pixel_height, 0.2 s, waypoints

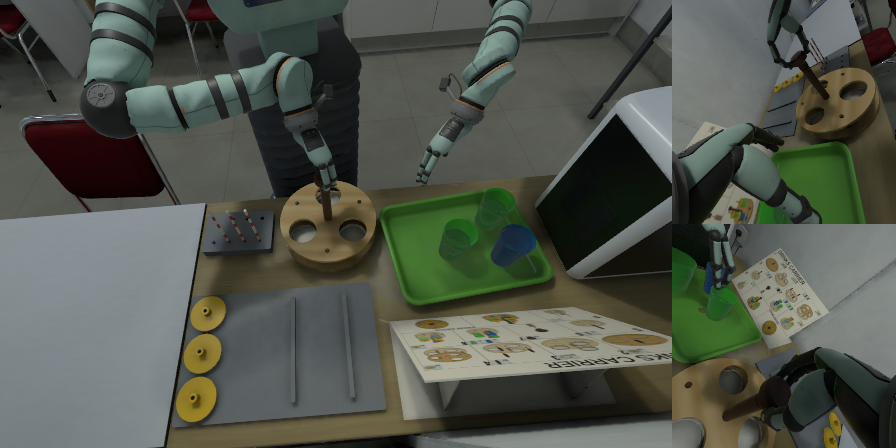R -49 532 449, 0 100 0, 42 1 -91, 37, tips 13 14 104, 20 64 105, 5 64 105. L 193 553 490, 0 100 0, 65 0 76, 81, tips 13 10 103, 18 -89 104, 3 -89 105. Base. Camera 756, -4 85 53, 100 4 0

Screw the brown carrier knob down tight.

R322176225500460500502t500499500i500502500m500500500 L433165203t500500500i500500500 B500500500
